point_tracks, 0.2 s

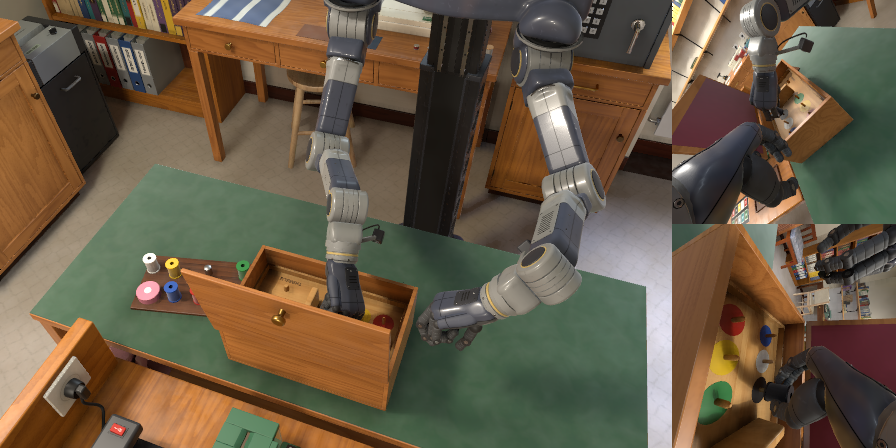R -18 200 1055, -52 76 39, 52 64 -56, 22, tips 16 27 124, 24 63 126, 7 65 125, -10 43 56, -22 42 51. L 191 199 962, -5 80 60, 93 25 -25, 30, tips 15 -24 124, 24 -70 126, 6 -69 125, -10 -40 66, -22 -39 60. Base. Camera 1040, -2 -67 -75
0: (359.8, 283.0, 1.009)
1: (320.1, 320.5, 1.067)
2: (331.4, 337.0, 1.044)
3: (0.016, 0.027, 0.124)
4: (0.024, 0.063, 0.126)
5: (0.007, 0.065, 0.125)
6: (-0.010, 0.043, 0.056)
7: (-0.022, 0.042, 0.051)
10: (459.3, 288.0, 0.890)
11: (460.6, 343.0, 0.956)
12: (431.9, 334.1, 0.969)
13: (0.015, -0.024, 0.124)
14: (0.024, -0.070, 0.126)
15: (0.006, -0.069, 0.125)
16: (-0.010, -0.040, 0.066)
17: (-0.022, -0.039, 0.060)
base: (0.000, 0.000, 0.000)

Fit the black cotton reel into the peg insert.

0: (359.8, 284.3, 1.012)
1: (322.1, 324.5, 1.066)
2: (329.4, 335.3, 1.051)
3: (0.017, 0.042, 0.120)
4: (0.023, 0.055, 0.124)
5: (0.006, 0.058, 0.122)
6: (-0.011, 0.042, 0.056)
7: (-0.021, 0.041, 0.052)
10: (459.3, 288.0, 0.890)
11: (460.7, 343.0, 0.956)
12: (432.0, 334.2, 0.969)
17: (-0.021, -0.039, 0.060)
